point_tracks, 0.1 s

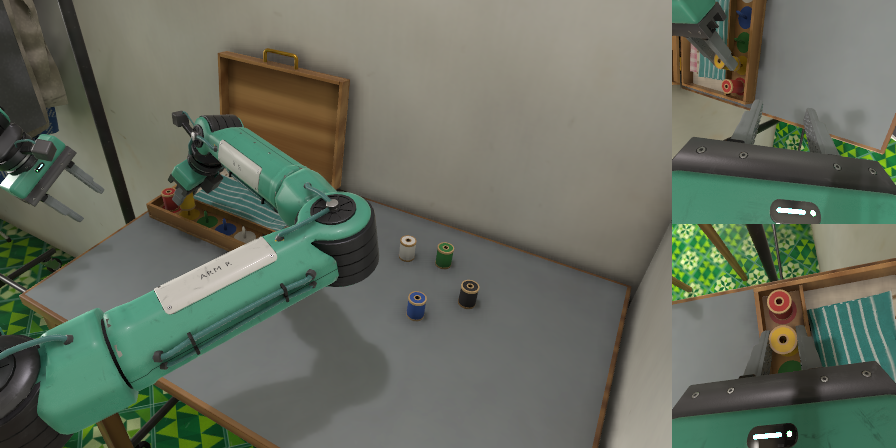R -312 -62 1076, -50 46 73, 51 -52 68, 29. L -447 -40 927, 44 52 73, -46 83 -31, 51. Base. Camera 676, 0 -79 -61
0: (202.6, 161.3, 0.988)
1: (175.8, 198.9, 1.059)
2: (192.6, 187.5, 1.092)
10: (25.2, 159.6, 0.839)
11: (72.2, 217.0, 0.916)
12: (96.3, 184.4, 0.938)
base: (0.000, 0.000, 0.000)

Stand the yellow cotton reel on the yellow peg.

0: (203.7, 166.0, 0.994)
1: (177.5, 202.6, 1.066)
2: (193.0, 192.0, 1.097)
10: (25.4, 159.6, 0.839)
11: (72.3, 217.0, 0.916)
12: (96.4, 184.4, 0.938)
base: (0.000, 0.000, 0.001)
